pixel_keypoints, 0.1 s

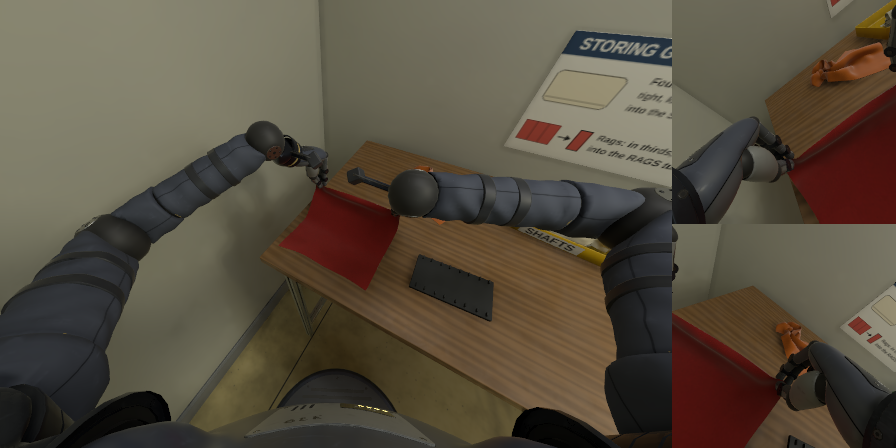R 150 -31 559, 1 52 86, 44 -77 46, 0, tips 16 44 122, 21 58 125, 4 55 124, -12 53 122, -27 55 110. L -43 -117 631, 13 58 81, -55 72 -43, 0, tips 15 -41 125, 22 -53 127, 4 -51 125, -13 -47 122, -28 -49 109. Base. Head 2 50. Camera 1362, 0 -64 -77

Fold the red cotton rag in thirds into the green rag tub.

R575420468559477475562467476t500508497i500492497m500499500r500500500l500500500 L474374465481435470486424476t502480492i498514495m500505497r500500500l500500500 B500500500
